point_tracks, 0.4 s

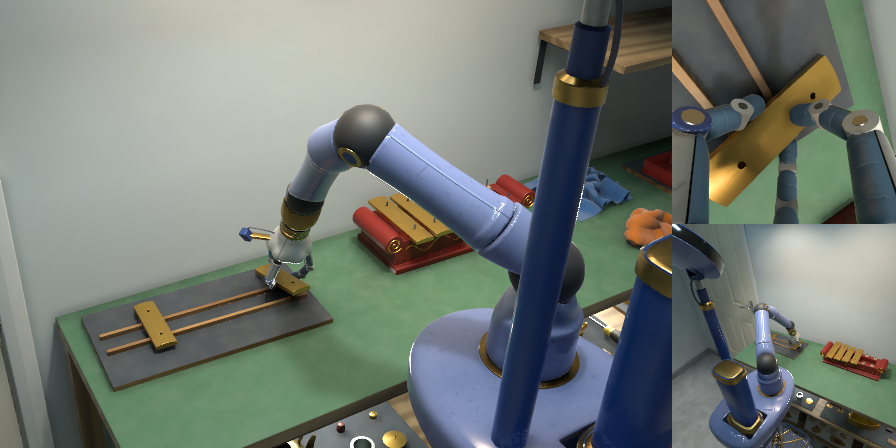R -118 106 1716, -24 63 74, 47 -59 66, 32, tips 0 -27 146, 12 7 142, -24 19 147. Base. Camera 1042, 4 -85 -52
0: (290.1, 238.2, 1.628)
1: (271.9, 281.6, 1.699)
2: (284.7, 266.0, 1.733)
3: (0.000, -0.027, 0.146)
4: (0.012, 0.007, 0.142)
5: (-0.024, 0.019, 0.147)
base: (0.000, 0.000, 0.000)

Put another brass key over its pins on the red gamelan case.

0: (307.3, 212.0, 1.619)
1: (290.8, 253.7, 1.697)
2: (299.0, 243.8, 1.719)
3: (0.000, -0.007, 0.138)
4: (0.008, 0.006, 0.139)
5: (-0.005, -0.005, 0.134)
